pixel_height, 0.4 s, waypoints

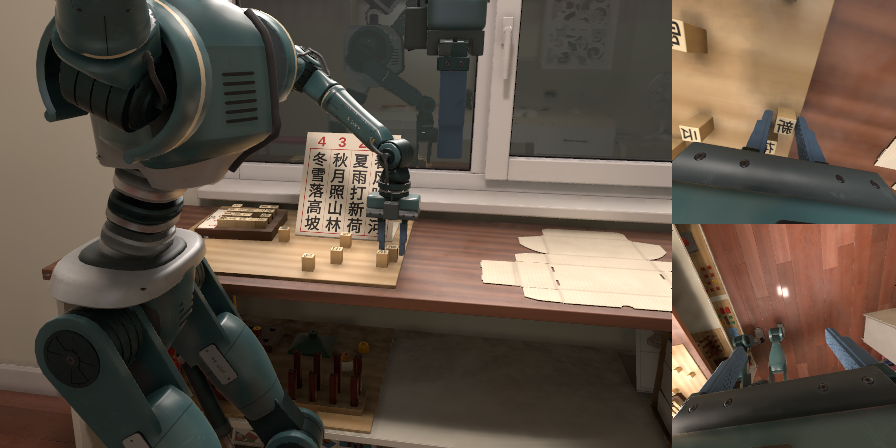R 108 86 591, 0 100 0, -17 0 -99, 110. L 124 441 1298, -1 100 -1, 98 1 -22, 33. Base. Camera 478, 0 28 96, 100 0 0

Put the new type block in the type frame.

L391248036500500500467 B500500500
